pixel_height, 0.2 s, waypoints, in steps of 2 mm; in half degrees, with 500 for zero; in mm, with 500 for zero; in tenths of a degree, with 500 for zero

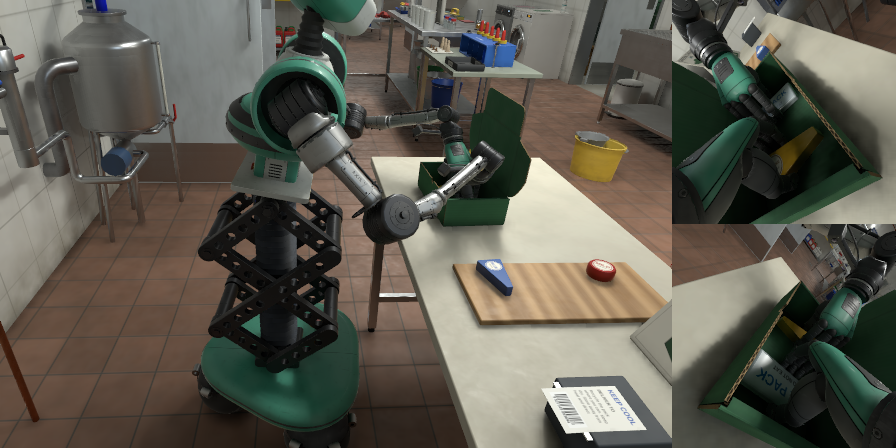R 379 603 1188, 14 99 2, -11 -1 99, 55, tips 15 10 124, 21 80 126, 4 80 125, -12 79 122, -27 75 109. L 378 604 1314, 14 99 2, -12 0 99, 38, tips 15 -19 125, 21 -72 125, 4 -74 125, -13 -75 122, -27 -70 109. Base. Camera 1402, 2 49 87, 100 -3 0

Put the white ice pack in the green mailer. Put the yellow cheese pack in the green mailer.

R463207399500500500504t500498500i500503500m500503500r500503500l500503500 L452189398500500501505t500503500i500496500m500497500r500497500l500497500 B500500499
